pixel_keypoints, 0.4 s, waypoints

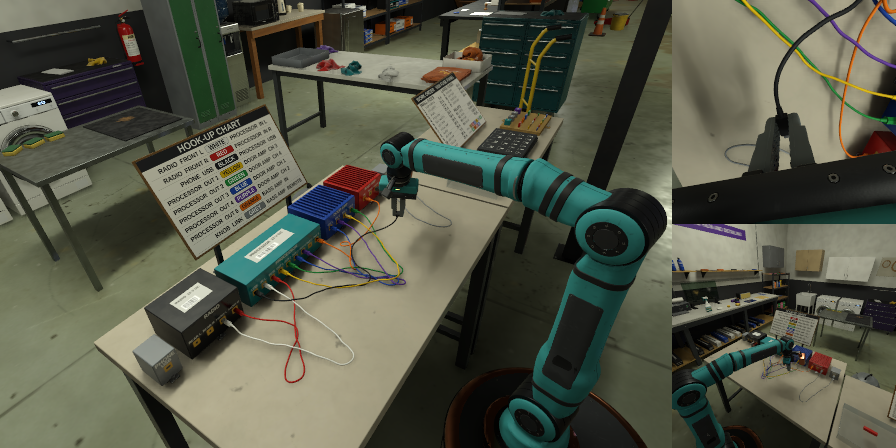R 195 -38 1269, 9 74 67, -95 -13 27, 12. Base. Camera 815, -5 -82 -57

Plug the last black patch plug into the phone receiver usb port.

R542469392546517403539518398 B500500500
